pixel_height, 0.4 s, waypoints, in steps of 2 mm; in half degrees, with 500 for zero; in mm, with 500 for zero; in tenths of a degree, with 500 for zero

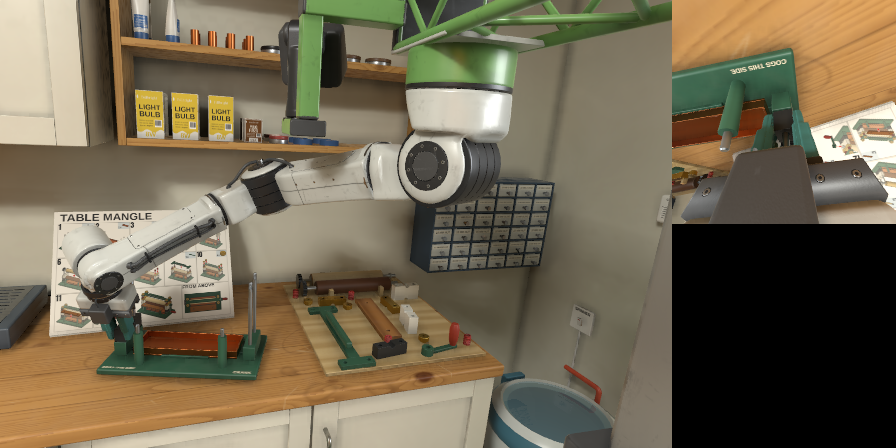R -429 454 812, -1 91 40, -100 0 -2, 24. Base. Camera 1423, 1 23 97, 100 -6 0

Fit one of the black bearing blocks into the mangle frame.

R120331484500500500512 B500500500
